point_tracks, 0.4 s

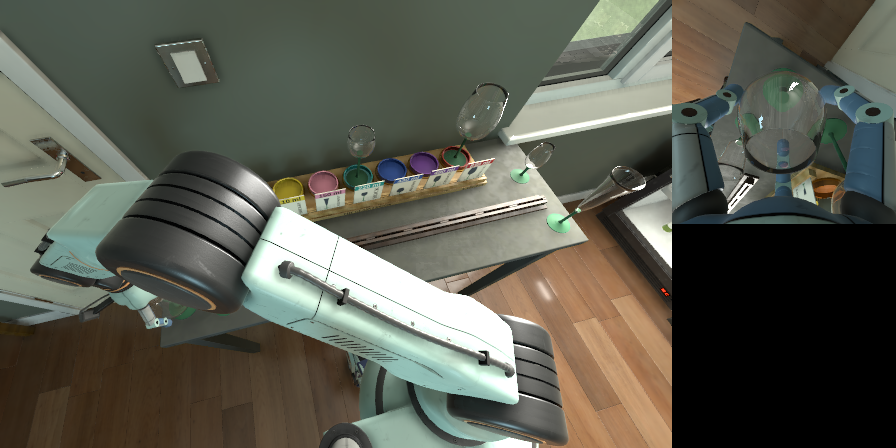R -393 170 630, 0 48 88, -24 -85 46, 92, tips 0 -58 147, 46 25 146, -45 25 146. Base. Head -14 62. Camera 717, 0 -47 -88
0: (132.6, 281.1, 0.525)
1: (165.2, 320.4, 0.605)
2: (167.7, 273.3, 0.656)
3: (0.000, -0.058, 0.147)
4: (0.046, 0.025, 0.146)
5: (-0.045, 0.025, 0.146)
base: (0.000, 0.000, 0.000)
head: (-0.240, 1.086)

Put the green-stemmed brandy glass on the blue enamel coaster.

0: (130.2, 280.1, 0.519)
1: (163.7, 315.9, 0.602)
2: (165.9, 275.8, 0.646)
3: (0.000, -0.047, 0.147)
4: (0.028, 0.016, 0.144)
5: (-0.027, 0.016, 0.144)
head: (-0.238, 1.086)
